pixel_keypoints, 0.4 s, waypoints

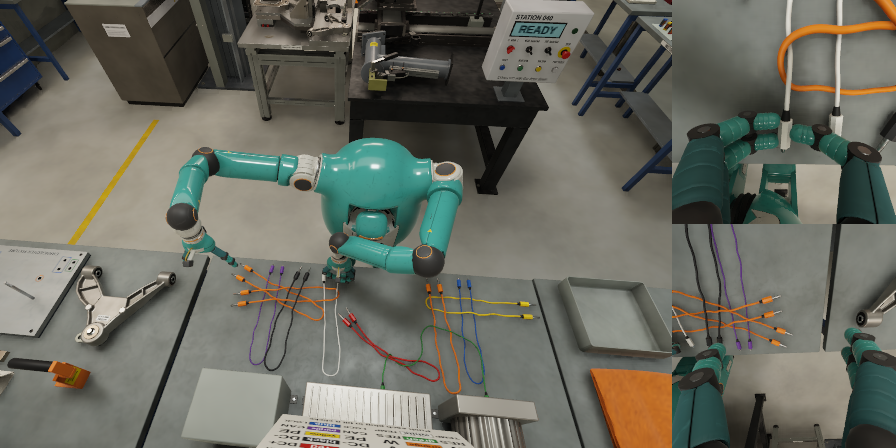R -393 120 1020, 0 59 81, -100 -6 4, 126, tips 0 -75 146, 12 74 147, -12 74 147. L 12 212 1256, 0 64 77, -99 -10 8, 8, tips 0 14 129, 12 -11 130, -12 -12 130. Base. Camera 1972, 0 -60 -80

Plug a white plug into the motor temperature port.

R362524500t500500500i500500500m500500500 L510525388507557395513556398t500494496i500507497m500505497 B500500500
